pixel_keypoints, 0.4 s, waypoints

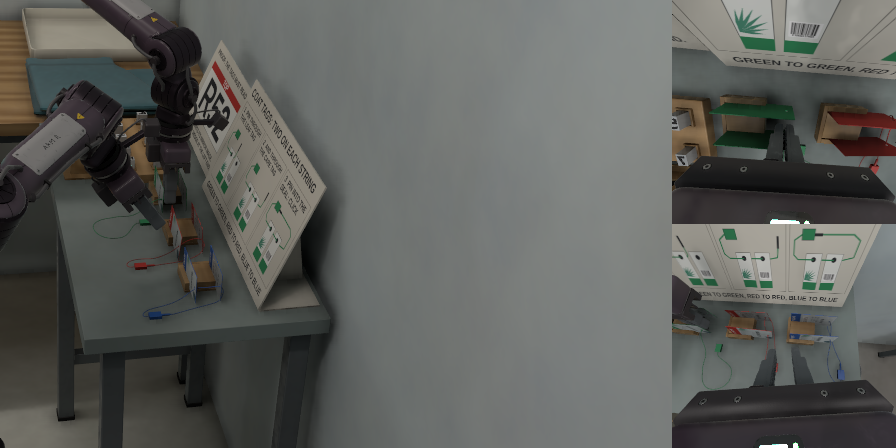R -298 -12 1833, 41 62 67, 46 49 -74, 21. L -306 -53 2058, -12 86 50, 30 51 -81, 3. Base. Camera 1050, 12 -86 -50

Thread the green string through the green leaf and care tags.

R279416500 L337368500336461499333450501 B500499500
